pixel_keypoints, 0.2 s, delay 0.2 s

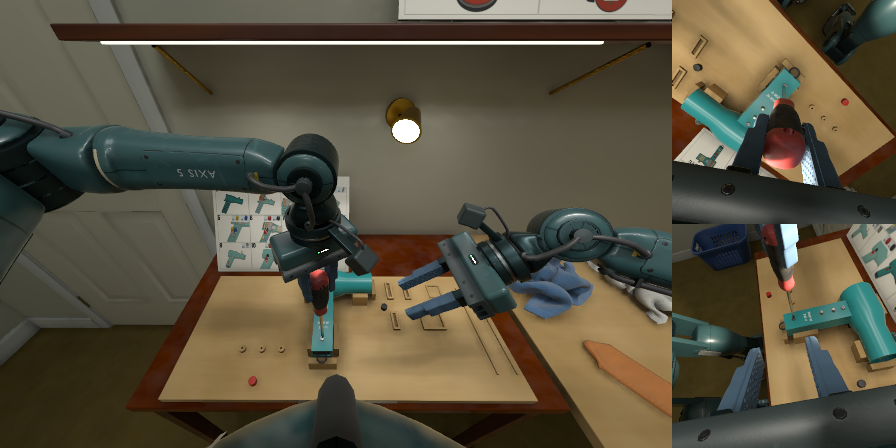R 120 116 357, -77 50 40, 1 -62 79, 42. L -28 105 369, 0 79 61, -87 31 -39, 31. Base. Head 0 38. Camera 1290, 0 -79 -61

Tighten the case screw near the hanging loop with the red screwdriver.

R651559500 L479512504477599519487590488
